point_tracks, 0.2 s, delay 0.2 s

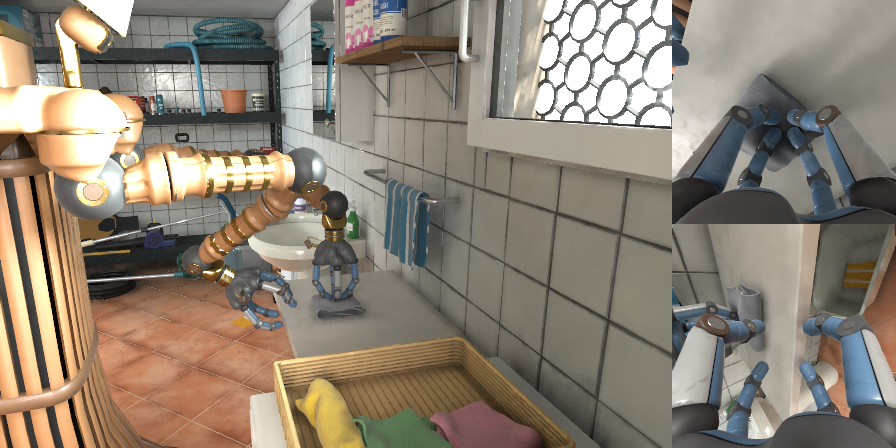R -158 246 1412, 78 52 35, -59 41 69, 80, tips 0 -49 179, 50 0 179, 0 50 178, -50 0 179. L -1 217 1468, 2 97 25, -10 -25 96, 21, tips 0 20 179, 21 0 178, -1 -20 178, -21 1 178. Base. Camera 611, -1 -97 -25
0: (246.7, 287.7, 1.370)
1: (290.1, 302.0, 1.377)
2: (272.6, 312.0, 1.447)
3: (0.000, -0.049, 0.179)
4: (0.050, 0.000, 0.179)
5: (0.000, 0.050, 0.178)
6: (-0.050, 0.000, 0.179)
10: (334.2, 256.8, 1.438)
11: (334.2, 291.6, 1.487)
12: (335.5, 296.9, 1.448)
13: (0.000, 0.020, 0.179)
14: (0.021, 0.000, 0.178)
15: (-0.001, -0.020, 0.178)
16: (-0.021, 0.001, 0.178)
base: (0.000, 0.000, 0.000)

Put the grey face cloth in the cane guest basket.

0: (246.7, 287.7, 1.370)
1: (290.1, 302.1, 1.377)
2: (272.7, 312.0, 1.446)
4: (0.049, 0.000, 0.179)
5: (0.000, 0.049, 0.178)
6: (-0.049, 0.000, 0.179)
10: (334.1, 257.4, 1.435)
11: (335.7, 292.3, 1.485)
12: (333.7, 297.8, 1.444)
13: (0.000, 0.021, 0.180)
15: (-0.001, -0.021, 0.179)
16: (-0.021, 0.000, 0.179)
